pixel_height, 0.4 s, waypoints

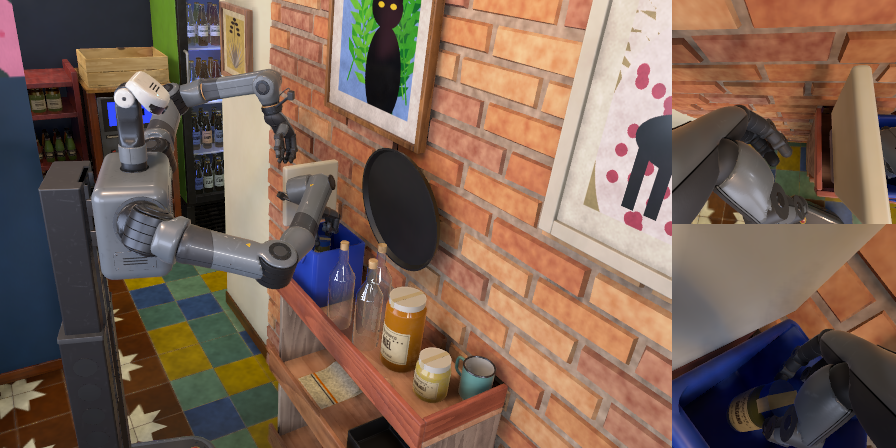R 13 821 1551, 7 99 -7, 67 0 74, 22, tips 16 20 123, 26 71 125, 6 45 64, -14 43 56. L -126 607 1685, 0 82 -58, -45 -52 -73, 45, tips 17 -16 123, 26 -77 124, 6 -78 124, -15 -78 121. Camera 990, 3 44 90, 100 -6 0

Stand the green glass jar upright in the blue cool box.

R322251125500500500485t504522495i498477493m500500500r500499500 L283155382500500500501t500500500i500500500m500500500r500500500
